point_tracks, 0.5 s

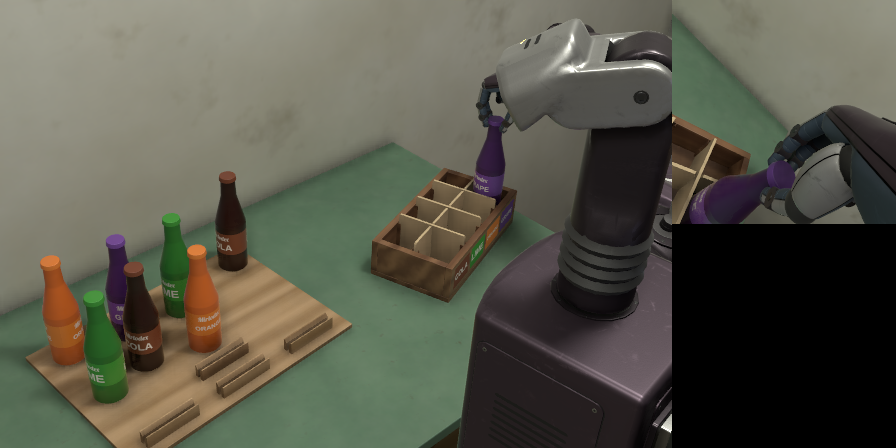R 262 -166 1466, -2 77 64, -68 -48 56, 15, tips 13 25 104, 20 52 105, 5 53 105, -8 35 47, -18 34 43. Base. Camera 915, 1 -82 -58
0: (505.3, 56.6, 1.389)
1: (503.5, 126.1, 1.456)
2: (486.8, 117.2, 1.475)
3: (0.013, 0.025, 0.104)
4: (0.020, 0.052, 0.105)
5: (0.005, 0.053, 0.105)
6: (-0.008, 0.035, 0.047)
7: (-0.018, 0.034, 0.043)
base: (0.000, 0.000, 0.000)

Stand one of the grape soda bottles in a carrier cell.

0: (502.6, 75.5, 1.406)
1: (497.4, 141.4, 1.477)
2: (487.8, 136.1, 1.489)
3: (0.014, 0.046, 0.096)
4: (0.018, 0.042, 0.101)
5: (0.005, 0.042, 0.101)
6: (-0.008, 0.034, 0.048)
